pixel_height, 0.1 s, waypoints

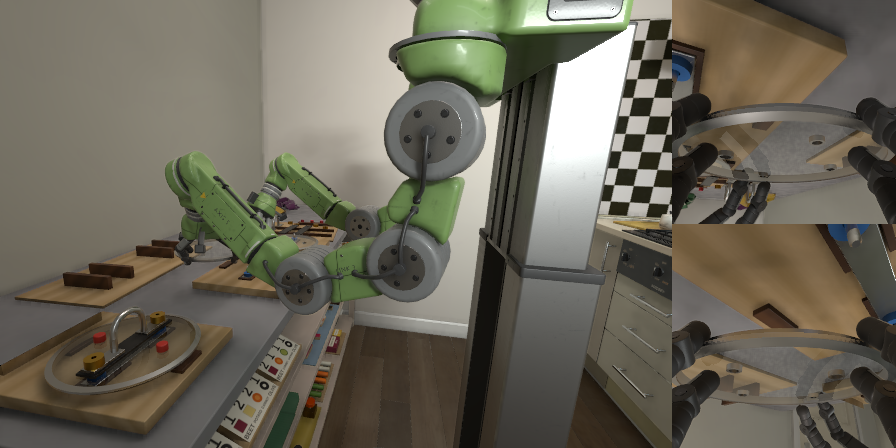R -260 255 894, -42 81 -40, 69 0 -72, 91, tips 19 -54 147, 18 54 147, -18 54 146, -18 -54 147. L -302 255 764, -12 81 57, -98 0 -20, 91, tips 18 53 146, 18 -54 146, -18 -54 147, -18 53 147. Base. Camera 344, 1 22 98, 100 -3 0

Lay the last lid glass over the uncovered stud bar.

R241239092500498501484t498508500i500499501m500500500r500500500 L212252091501500501485t499493501i500500500m500500500r500500500 B496499500
